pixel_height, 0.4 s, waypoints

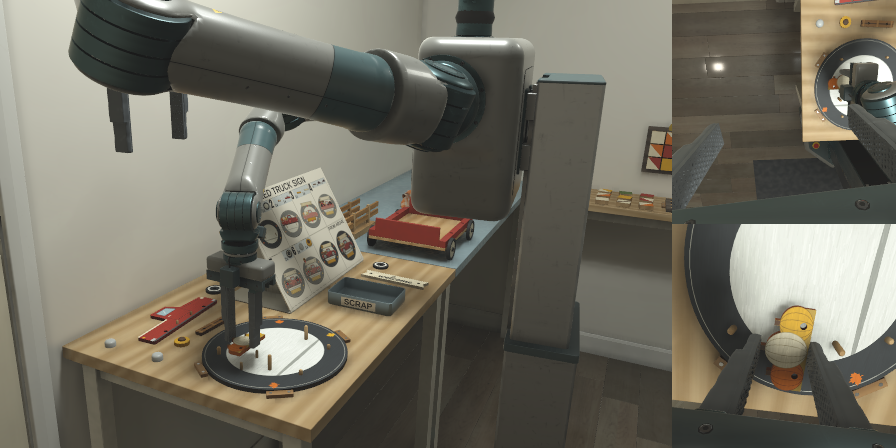R -173 573 1095, 0 100 0, 89 0 -45, 47. L -281 157 953, 0 100 0, 35 0 93, 128. Base. Camera 636, 1 29 96, 100 -2 0

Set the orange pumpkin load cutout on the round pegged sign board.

R241346042500500500490 L152137479 B500500500
